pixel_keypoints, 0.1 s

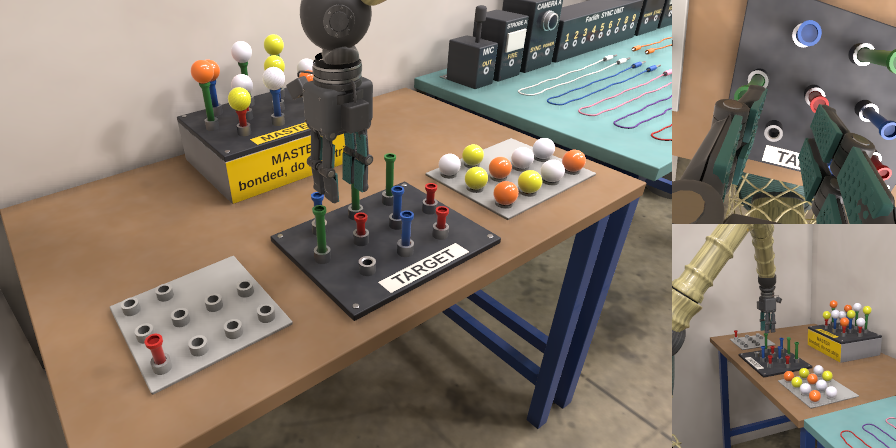R 7 -65 763, 3 83 56, 83 -34 45, 39. Camera 514, -4 -83 -56

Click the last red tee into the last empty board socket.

R473331458460462461496442462
